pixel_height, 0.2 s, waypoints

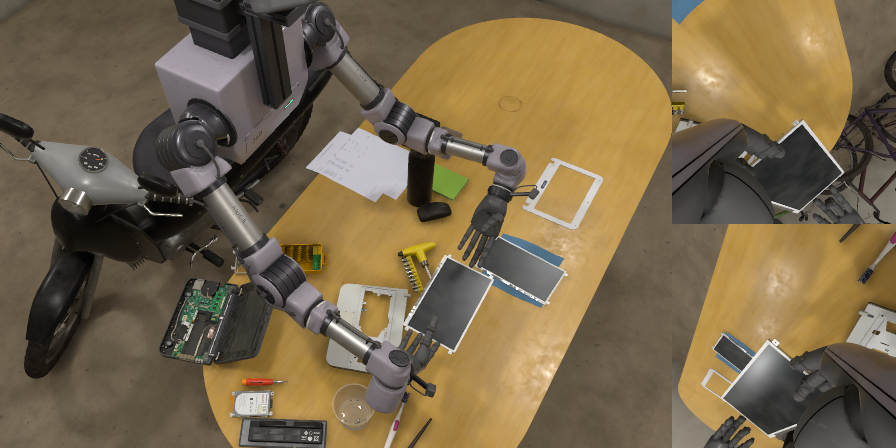R 143 1355 689, 51 -16 84, 6 99 16, 96, tips 15 -12 123, 28 126 114, 5 100 125, -18 125 113, -40 102 103. L 280 1353 918, -51 -17 -84, 8 -99 15, 96, tips 15 12 123, 27 -111 122, 5 -126 120, -17 -112 120, -40 -101 104. Base. Camera 1695, -5 80 59, 100 6 0

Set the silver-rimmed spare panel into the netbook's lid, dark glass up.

R434327340503501499500t500500500i500504496m500500500r500491505l500500500 L478246342499500501500t500500500i500500500m500506502r500501500l499499499 B451436541
